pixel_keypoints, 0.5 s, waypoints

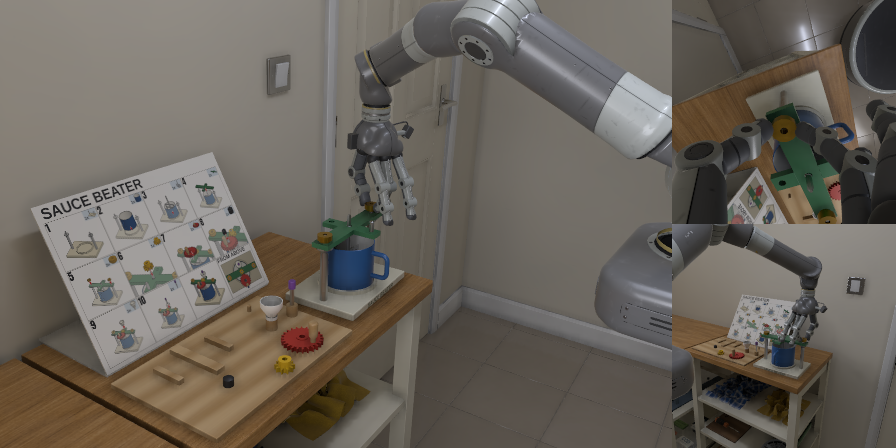R 76 -52 1445, -3 93 38, 56 32 -76, 23, tips 0 -24 176, 30 95 176, 0 22 178, -30 95 176. Camera 669, 3 -93 -38

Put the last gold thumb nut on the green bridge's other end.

R537381500529457503541468497t500495500i500500500m500505500r500500500
